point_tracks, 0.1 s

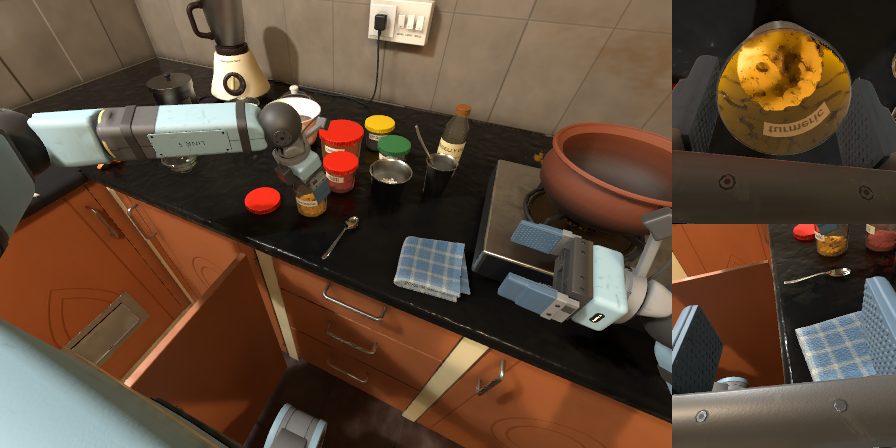R 247 46 390, -86 -35 38, 52 -63 59, 94. L -61 -90 663, 22 50 84, 70 52 -49, 77. Camera 495, 0 -69 -73
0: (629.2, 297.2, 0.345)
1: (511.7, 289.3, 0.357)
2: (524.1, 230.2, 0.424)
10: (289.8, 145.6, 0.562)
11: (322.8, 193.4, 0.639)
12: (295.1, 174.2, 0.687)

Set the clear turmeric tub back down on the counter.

0: (629.3, 297.2, 0.345)
1: (511.7, 289.5, 0.357)
2: (524.2, 230.2, 0.424)
10: (289.7, 145.3, 0.562)
11: (325.5, 195.0, 0.634)
12: (292.8, 172.4, 0.691)
